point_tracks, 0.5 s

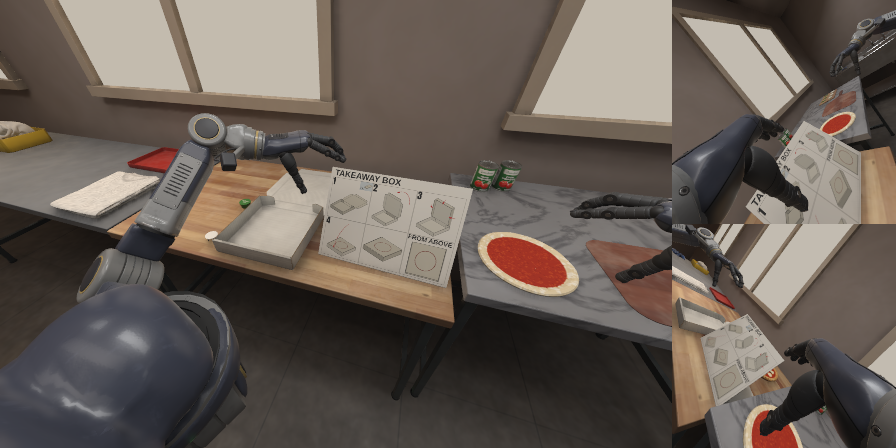R 440 31 391, -26 32 91, -40 -89 20, 96, tips 15 -12 123, 21 106 124, 4 106 125, -13 107 122, -28 104 102. L -34 -117 550, 61 54 58, -77 58 27, 96, tips 15 12 123, 21 -106 124, 4 -106 125, -13 -107 122, -28 -104 102. Base. Head 34 38. Camera 603, 0 -78 -62
0: (731.4, 216.6, 0.282)
1: (624.8, 275.1, 0.379)
2: (580.4, 211.0, 0.403)
3: (0.015, -0.012, 0.123)
4: (0.021, 0.106, 0.124)
5: (0.004, 0.106, 0.125)
6: (-0.013, 0.107, 0.122)
7: (-0.028, 0.104, 0.102)
10: (282.2, 133.0, 0.480)
11: (302.0, 187.9, 0.565)
12: (339.8, 156.2, 0.535)
13: (0.015, 0.012, 0.123)
14: (0.021, -0.106, 0.124)
15: (0.004, -0.106, 0.125)
16: (-0.013, -0.107, 0.122)
17: (-0.028, -0.104, 0.102)
base: (0.000, 0.000, 0.000)
head: (0.591, 0.672)

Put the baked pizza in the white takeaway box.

0: (734.7, 219.5, 0.283)
1: (626.8, 277.5, 0.379)
2: (582.9, 213.0, 0.404)
10: (282.2, 133.2, 0.480)
11: (301.9, 188.0, 0.566)
12: (339.7, 156.3, 0.535)
